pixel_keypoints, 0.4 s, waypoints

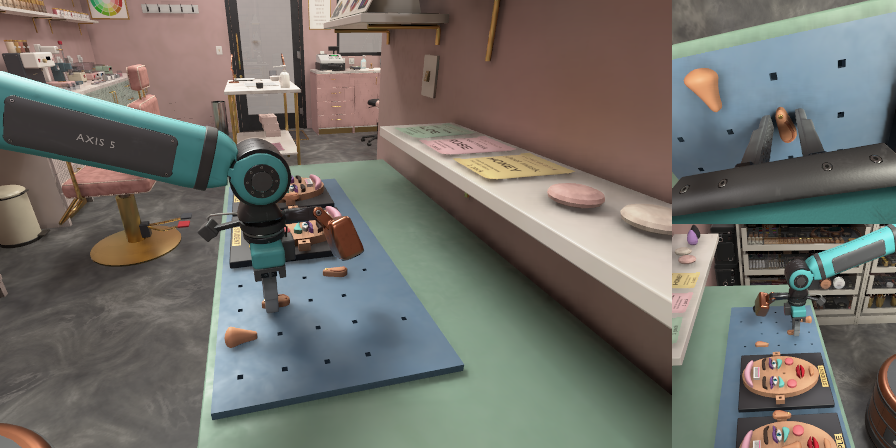R -111 126 639, 1 90 43, -27 -41 87, 29. Camera 418, -1 -90 -43

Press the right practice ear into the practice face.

R428516500435615520433605480
